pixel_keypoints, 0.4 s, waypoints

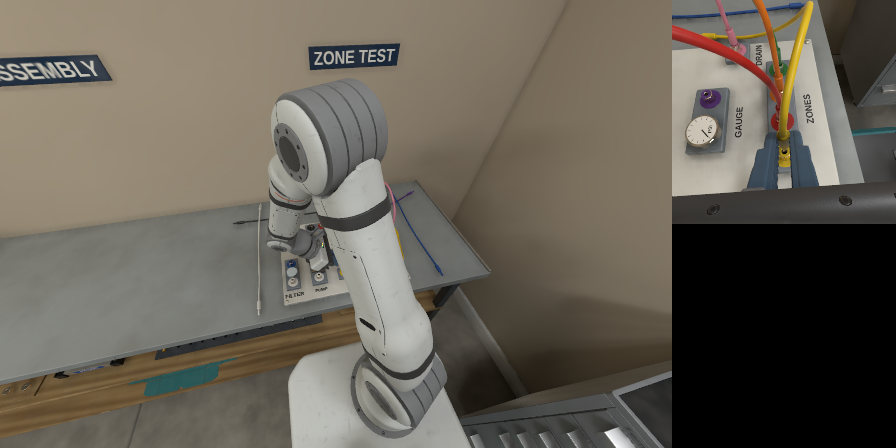R 19 116 699, 69 40 60, 21 69 -69, 10. Base. Head -13 46. Camera 675, 0 -70 -72

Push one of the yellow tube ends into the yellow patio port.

R477537509505551503506560514 B500500500
